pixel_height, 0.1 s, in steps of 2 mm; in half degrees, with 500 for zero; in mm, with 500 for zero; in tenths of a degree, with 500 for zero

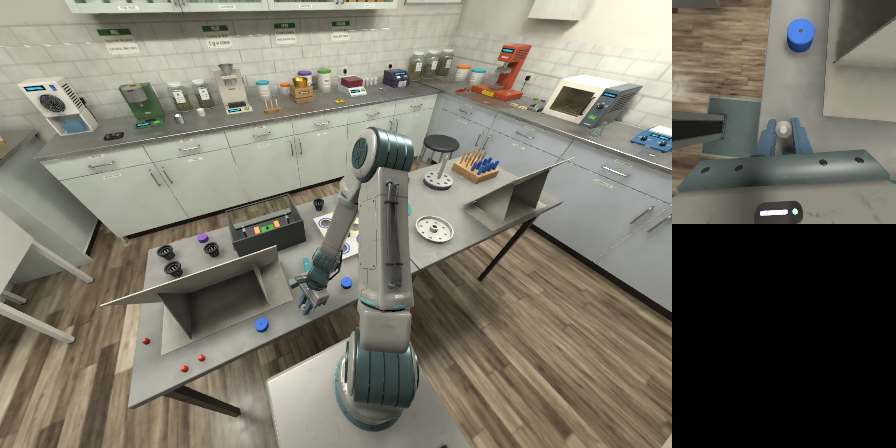R -110 748 339, -37 89 -26, -58 0 82, 21. Base. Camera 1622, 0 71 71, 100 0 0

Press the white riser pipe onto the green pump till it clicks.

R303306439500500500489 B500500500
